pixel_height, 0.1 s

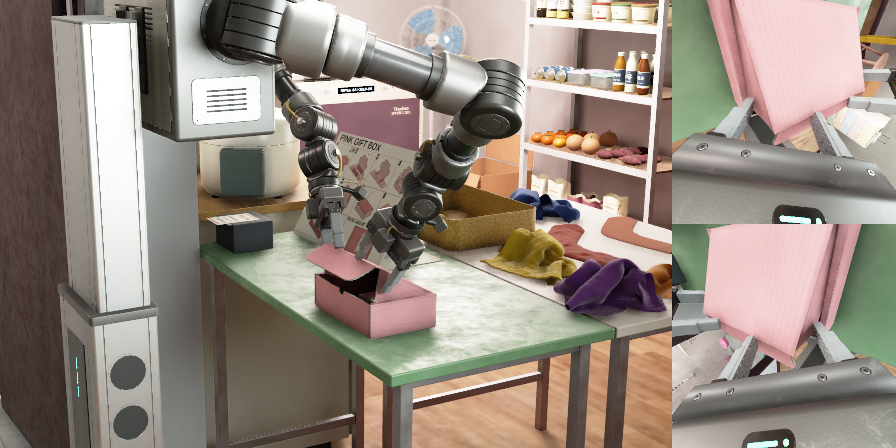R 74 580 1927, -39 81 43, 55 58 -60, 79. L -4 580 2075, 15 81 -56, 20 -58 -79, 80. Base. Camera 707, 0 24 97, 100 0 0

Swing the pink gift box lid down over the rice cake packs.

R374270127500500500499 L334249127500500500499 B500500500
